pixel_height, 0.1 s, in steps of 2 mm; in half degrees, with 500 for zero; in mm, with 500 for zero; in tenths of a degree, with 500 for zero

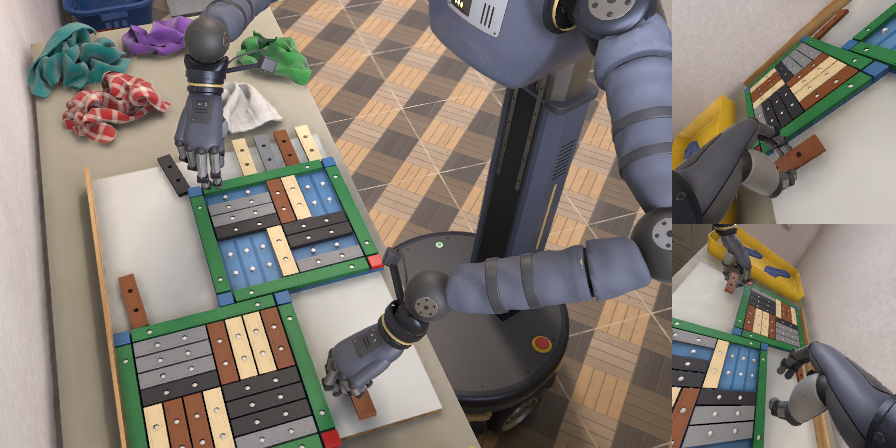R -206 892 941, 0 100 0, -10 0 -99, 36, tips 15 21 124, 24 72 126, 6 73 125, -10 40 66, -21 39 60. L 29 1023 610, 2 100 1, 95 -2 31, 23, tips 15 -28 124, 24 -66 125, 6 -66 125, -9 -41 57, -21 -40 52. Base. Camera 1810, 0 74 68, 100 0 0

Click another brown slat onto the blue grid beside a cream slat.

R215171459500500500501t500500500i500500500m500501500r500500500l500500500 L344360402500500499485t501484495i499508498m500508497r499499499l500500500
